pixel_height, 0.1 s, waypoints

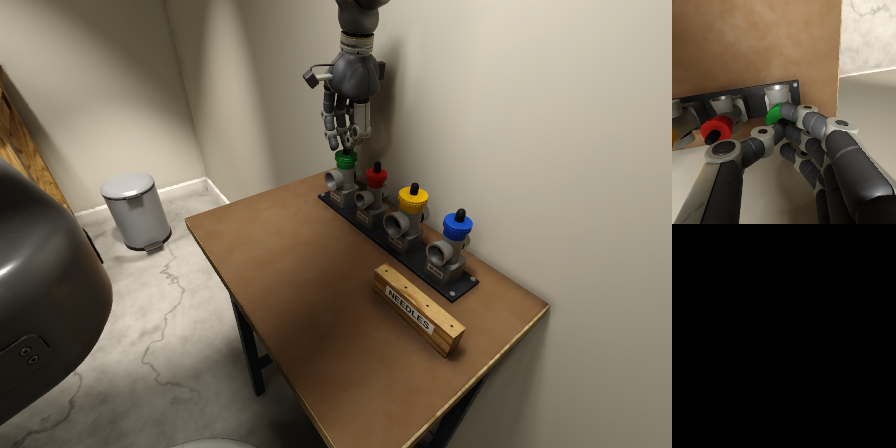R 34 292 681, -3 100 9, -44 -10 89, 0, tips 0 -11 174, 30 3 177, 0 9 177, -30 6 177. Camera 458, 2 61 79, 100 -3 0

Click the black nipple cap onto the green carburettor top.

R346149139498500501500t500504500i500500500m500495500r500500500
